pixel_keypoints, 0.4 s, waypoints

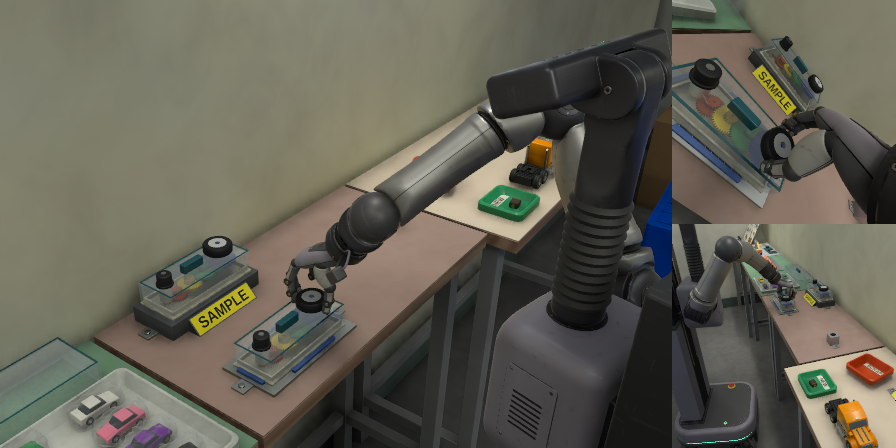R -38 119 1123, -3 87 49, -81 -31 50, 42, tips 13 11 105, 20 66 105, 4 66 104, -9 36 47. Base. Camera 712, 1 -87 -49

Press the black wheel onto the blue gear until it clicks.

R475528508487635510464618504t504537488i497480495m500483496r500500501
